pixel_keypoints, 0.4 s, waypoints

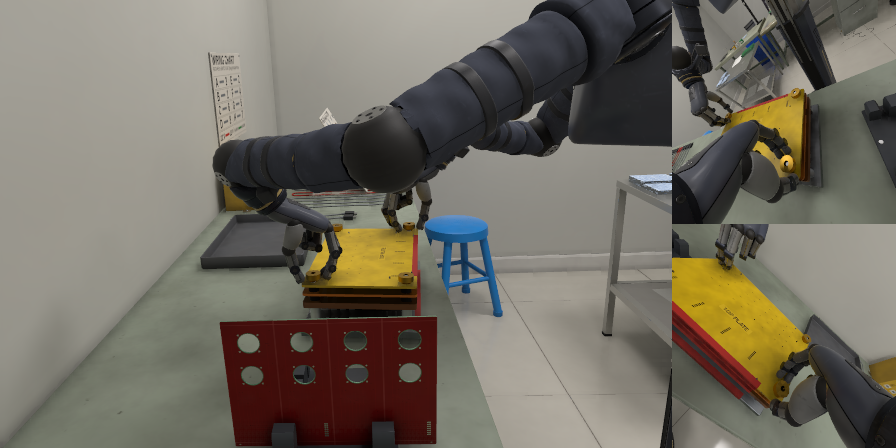R 153 1 1146, 5 95 29, -100 6 -1, 30, tips 15 24 125, 24 69 125, 7 69 125, -10 42 58, -22 41 53. L -39 82 909, 5 96 29, -93 15 -34, 29, tips 16 -25 124, 23 -68 125, 6 -70 125, -10 -43 59, -22 -41 54. Base. Camera 448, -5 -96 -29

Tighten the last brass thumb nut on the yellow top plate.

R570415500579494517563504482t500501500i500501500m500501500r500499505l501499505 L470468499469580482482562517t499501500i500499500m500500500r500502507l500500504 B500500500
